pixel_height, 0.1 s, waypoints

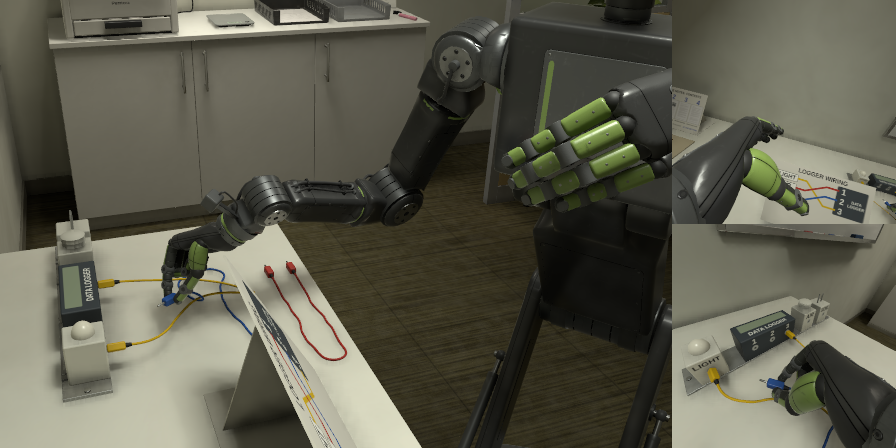R -253 648 1033, -32 85 -41, -80 -1 60, 2, tips 16 34 124, 16 57 125, 6 45 63, -10 43 56, -22 42 51. L 186 226 589, -66 65 39, 62 17 77, 96, tips 15 12 123, 21 -106 124, 4 -106 125, -13 -107 122, -28 -104 102. Base. Camera 719, 1 45 89, 100 -2 0

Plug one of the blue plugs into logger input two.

R161287071501519499499t500509497i502490497r500500500l501498502 L548155493500500500500 B500500500
